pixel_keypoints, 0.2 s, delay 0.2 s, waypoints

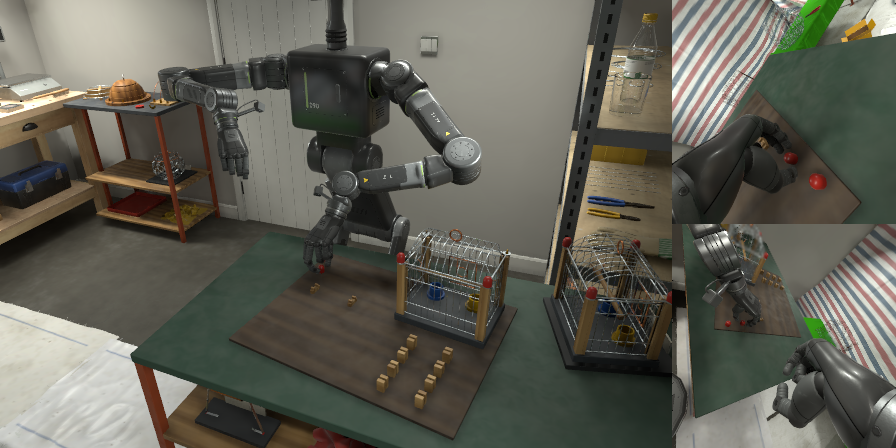R -258 -128 1400, 5 88 47, 35 42 -84, 4, tips 17 33 106, 18 61 108, 6 43 74, -10 40 66, -22 39 59. L -39 109 1348, 10 93 37, 74 -32 59, 28, tips 15 -25 125, 24 -68 125, 6 -68 125, -10 -41 66, -21 -39 60. Base. Camera 757, -4 -88 -47

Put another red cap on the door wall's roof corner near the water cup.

R400368500406427502408434497t500500500i500499500m500500499l500500500 L479501501492557504477568500t500501500i499499500m500501501r500500500l501500499 B500500500
